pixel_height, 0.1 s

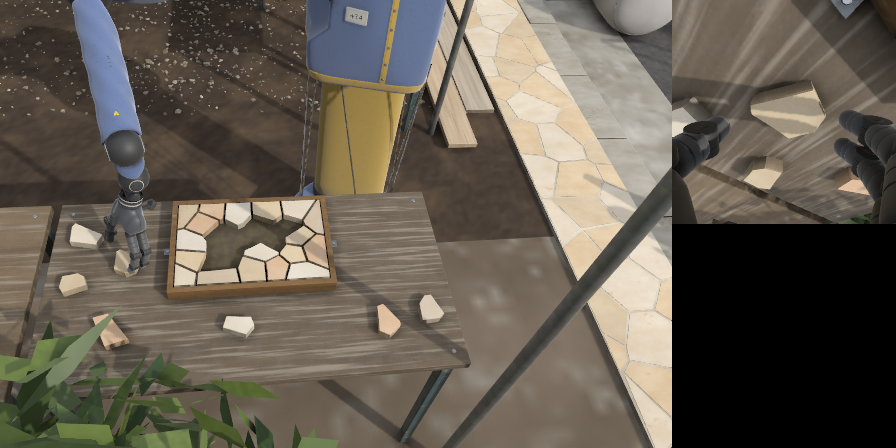R -485 1307 884, -24 95 -22, 71 2 -71, 105, tips 0 -65 176, 15 63 178, -15 63 178. Base. Camera 1369, 7 79 61, 100 -9 0

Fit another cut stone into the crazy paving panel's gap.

R123251057500500500491t500508500i500495500m500495500 B500500500
